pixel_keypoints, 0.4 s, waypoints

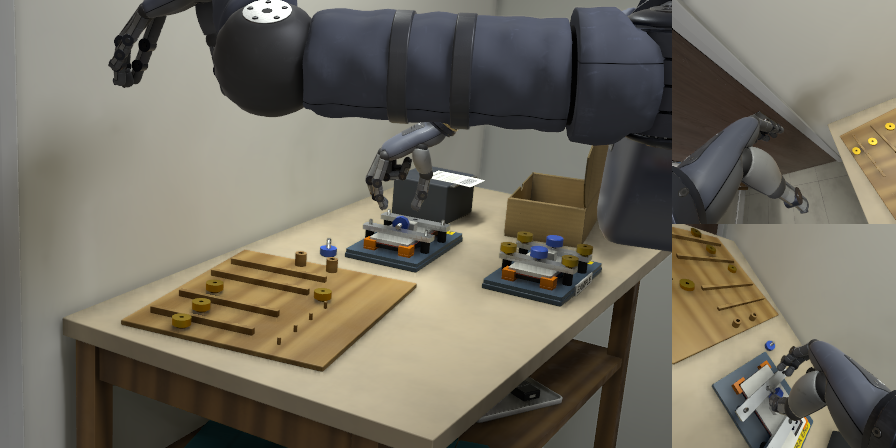R 104 -37 1822, -5 95 30, -100 -6 4, 37, tips 15 21 125, 24 73 125, 6 73 125, -10 40 66, -21 39 60. L -177 -162 1262, -6 96 29, 95 14 -28, 96, tips 15 12 123, 21 -106 124, 4 -106 125, -13 -107 122, -28 -104 102. Base. Camera 578, 6 -96 -29

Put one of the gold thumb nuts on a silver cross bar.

R567354500582464500544460500t500495500i499506501m500495498r500500500l500500500 L346132500 B500500500
